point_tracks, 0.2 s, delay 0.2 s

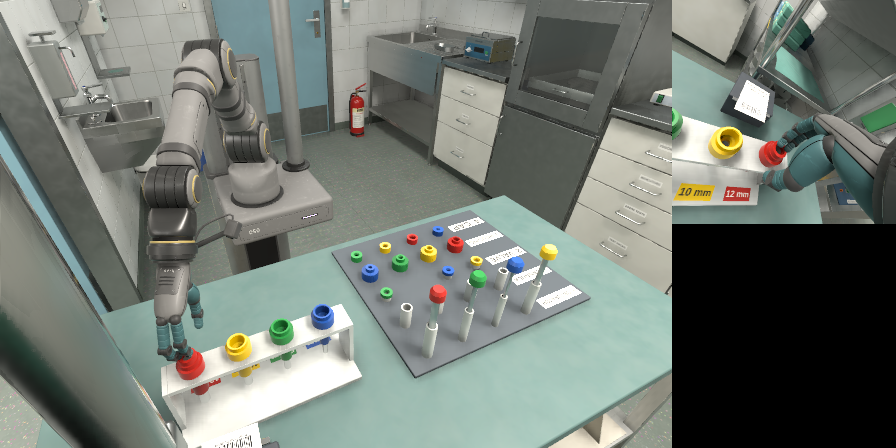R -213 165 532, 8 82 57, -9 57 -81, 38, tips 12 15 105, 18 64 106, 3 67 107. Base. Camera 595, -3 -82 -58
0: (162.1, 274.9, 0.464)
1: (198.4, 319.2, 0.556)
2: (182.1, 351.9, 0.509)
3: (0.012, 0.015, 0.105)
4: (0.018, 0.064, 0.106)
5: (0.003, 0.067, 0.107)
base: (0.000, 0.000, 0.000)

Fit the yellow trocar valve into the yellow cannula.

0: (181.1, 264.1, 0.464)
1: (214.8, 306.9, 0.561)
2: (199.0, 345.6, 0.504)
3: (0.012, 0.008, 0.105)
4: (0.018, 0.071, 0.106)
5: (0.003, 0.072, 0.105)
